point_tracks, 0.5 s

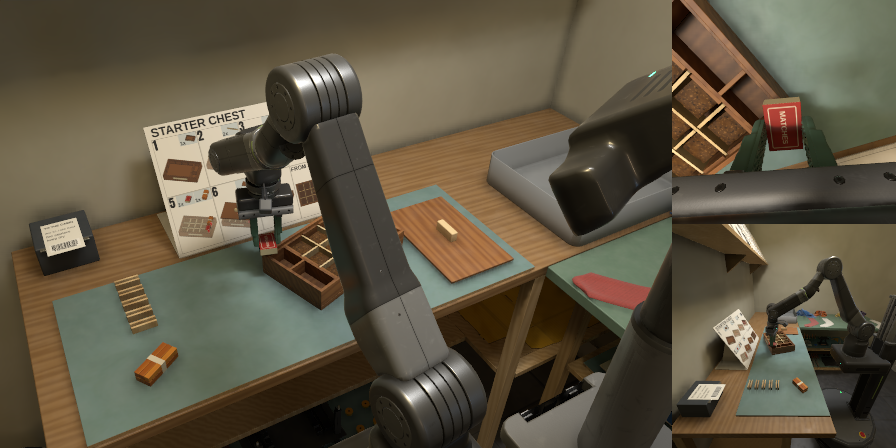R -147 30 1279, -2 80 60, -97 12 -20, 35. Base. Camera 1741, 2 -80 -60
0: (262.8, 190.4, 1.206)
1: (278.5, 235.7, 1.284)
2: (252.8, 239.0, 1.273)
base: (0.000, 0.000, 0.000)

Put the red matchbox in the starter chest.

0: (276.0, 193.5, 1.206)
1: (287.2, 236.7, 1.289)
2: (268.8, 243.9, 1.268)
